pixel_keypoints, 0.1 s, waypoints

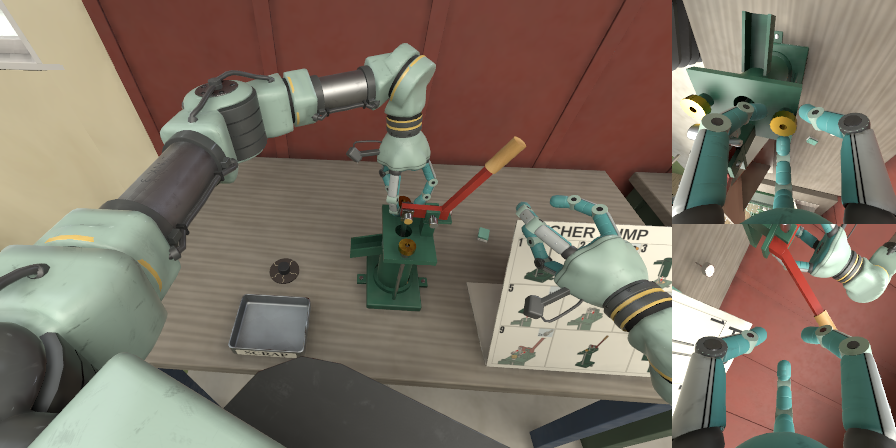R 302 -13 490, -23 -64 73, -3 -75 -66, 46, tips 0 -31 147, 27 15 146, -27 16 146. L 134 -45 661, 11 78 62, -52 -49 70, 43, tips 0 28 147, 26 -15 147, -25 -16 147. Base. Head 26 48. Camera 672, 0 -67 -75

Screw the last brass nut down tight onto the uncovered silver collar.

R766578499692512502710457496t500500500i501501500m500500500 L566383501556456498575474505t500500500i500500500m501501500 B500500500 E502500
